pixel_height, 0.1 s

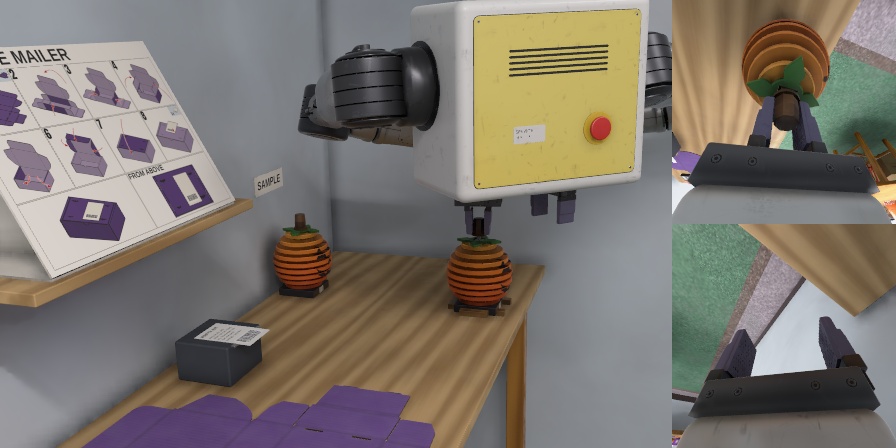R 457 406 1640, 0 100 0, -37 0 93, 79. L 282 410 1565, 0 100 -1, 97 0 -26, 25. Base. Camera 592, -1 24 97, 100 5 0

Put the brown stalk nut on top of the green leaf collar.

R551213186 L478229176500500500494 B500500500
